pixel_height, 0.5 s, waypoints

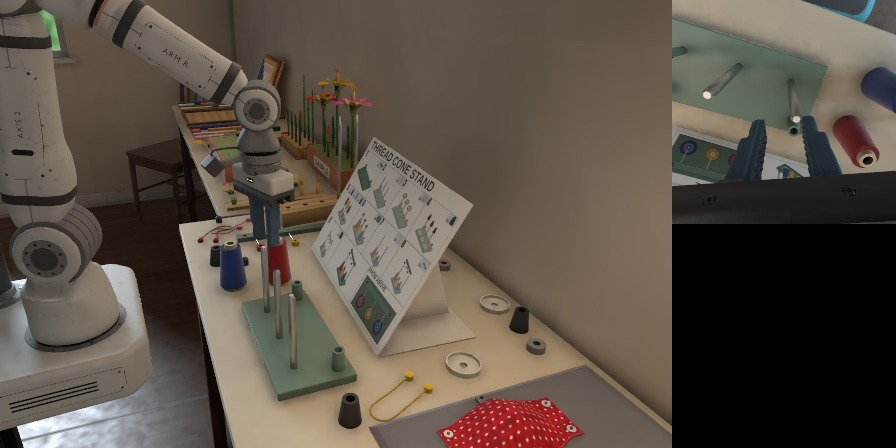R -119 394 822, 1 100 1, -68 0 73, 30. Base. Camera 576, 0 41 91, 100 -1 0

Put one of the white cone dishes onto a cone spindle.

R328261187513496487542 B500500500
